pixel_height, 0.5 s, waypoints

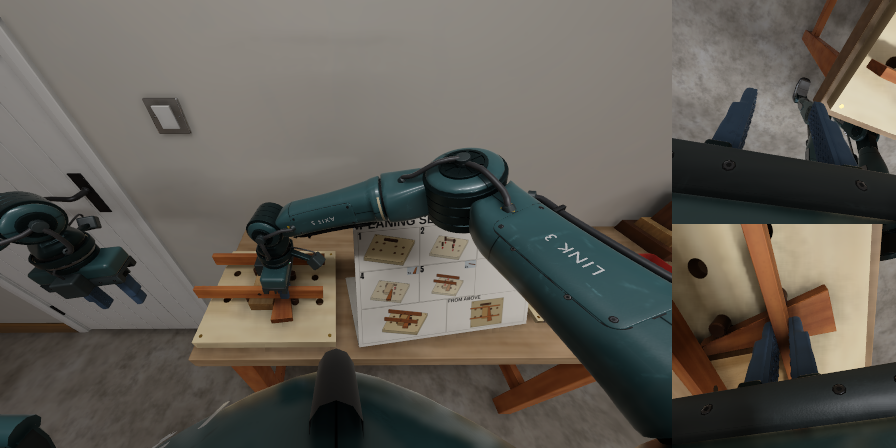R -120 468 297, -1 100 0, 1 0 -100, 11. L -422 403 236, 0 100 0, 98 0 17, 50. Base. Head 0 41. Camera 555, 0 66 75, 100 0 0

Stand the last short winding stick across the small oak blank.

R284290085500500500519 L121298152 B500500500
